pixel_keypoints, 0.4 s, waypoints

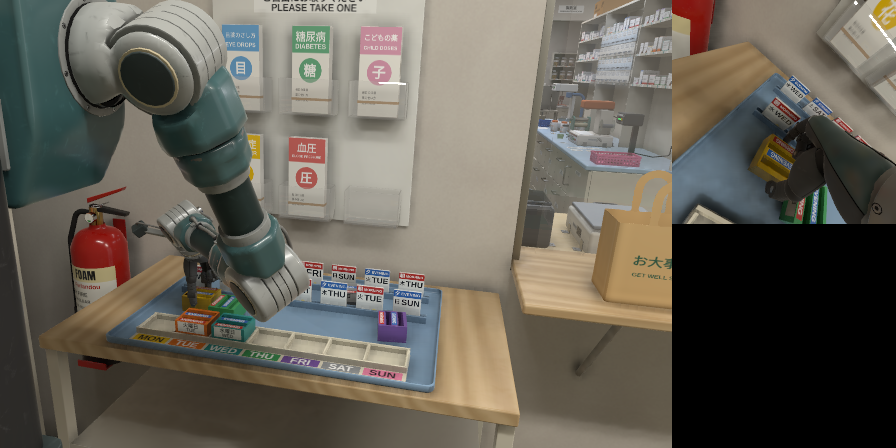R -302 153 1163, -3 95 30, 17 -29 94, 42, tips 15 7 124, 15 85 125, 6 44 74, -10 40 66, -22 39 60. Base. Camera 527, 3 -96 -28

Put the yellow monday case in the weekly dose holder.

R363527500361609503371594498t500506500i500496500m500500499r500500500l500501500 B500500500
